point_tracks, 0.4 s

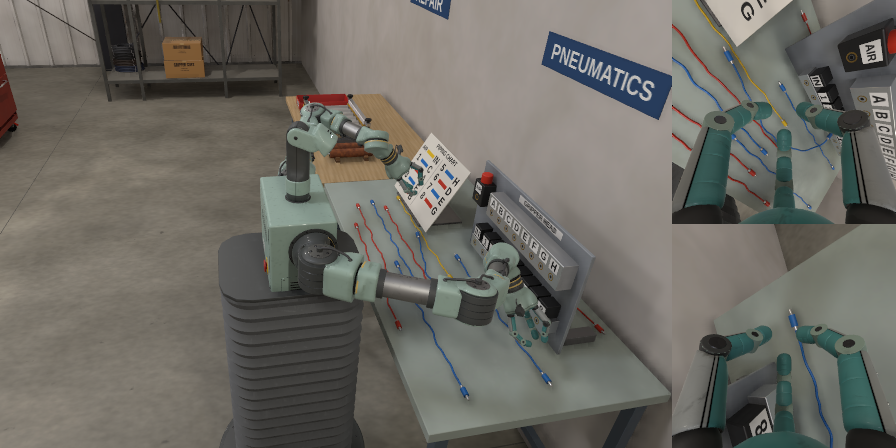R 547 313 1395, 41 91 5, -59 23 77, 31, tips 0 -24 147, 20 12 146, -20 12 146. L 280 -132 1809, 62 59 52, 76 -62 -20, 31, tips 0 24 146, 20 -12 147, -20 -11 146. Base. Camera 1112, 4 -85 -52
0: (517.0, 297.6, 1.390)
1: (542.8, 336.5, 1.376)
2: (526.1, 337.6, 1.415)
3: (0.000, -0.024, 0.147)
4: (0.020, 0.012, 0.146)
5: (-0.020, 0.012, 0.146)
10: (395.0, 163.9, 1.747)
11: (419.4, 181.3, 1.805)
12: (408.1, 190.4, 1.814)
13: (0.000, 0.024, 0.146)
14: (0.020, -0.012, 0.147)
15: (-0.020, -0.011, 0.146)
base: (0.000, 0.000, 0.000)

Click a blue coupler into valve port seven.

0: (515.8, 311.1, 1.462)
1: (543.6, 348.4, 1.419)
2: (530.2, 351.4, 1.462)
3: (0.000, -0.023, 0.147)
4: (0.021, 0.012, 0.146)
5: (-0.021, 0.012, 0.146)
10: (379.3, 143.4, 1.796)
11: (402.4, 162.3, 1.855)
12: (391.2, 170.7, 1.864)
13: (0.000, 0.023, 0.146)
15: (-0.020, -0.011, 0.147)
